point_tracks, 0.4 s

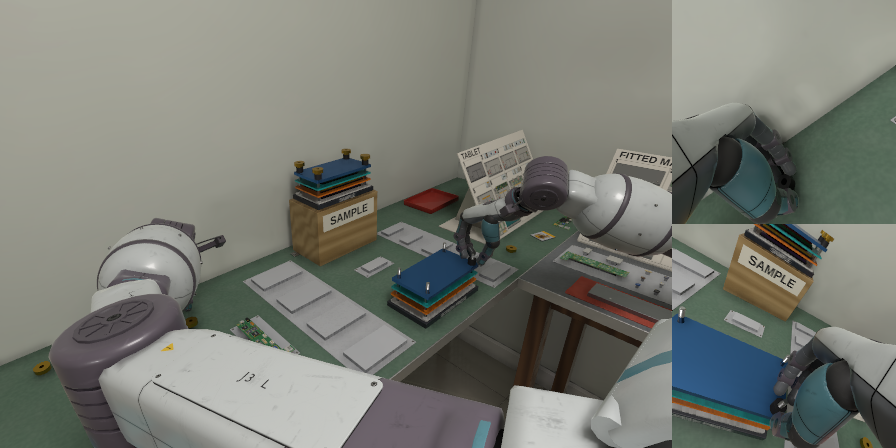R 339 75 980, 0 89 46, -50 -40 77, 20, tips 21 38 153, 33 80 154, 8 77 154. L -378 187 998, 3 90 44, 61 33 -72, 17, tips 21 -37 154, 34 -73 155, 9 -76 154. Base. Camera 1466, -3 -90 -44
0: (482.1, 209.2, 0.925)
1: (480.1, 257.4, 0.965)
2: (467.4, 249.9, 0.996)
3: (0.021, 0.038, 0.153)
4: (0.033, 0.080, 0.154)
5: (0.008, 0.077, 0.154)
10: (173.0, 256.7, 0.945)
11: (185.6, 301.7, 0.985)
12: (180.6, 294.7, 1.012)
13: (0.021, -0.037, 0.154)
14: (0.034, -0.073, 0.155)
15: (0.009, -0.076, 0.154)
base: (0.000, 0.000, 0.000)

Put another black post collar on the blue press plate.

0: (486.5, 194.1, 0.917)
1: (487.8, 245.7, 0.947)
2: (467.9, 234.0, 0.997)
3: (0.021, 0.026, 0.153)
4: (0.033, 0.091, 0.154)
5: (0.009, 0.091, 0.154)
10: (172.9, 257.5, 0.947)
11: (184.3, 300.7, 0.993)
12: (181.6, 296.9, 1.007)
13: (0.022, -0.043, 0.153)
14: (0.034, -0.069, 0.154)
15: (0.009, -0.073, 0.153)
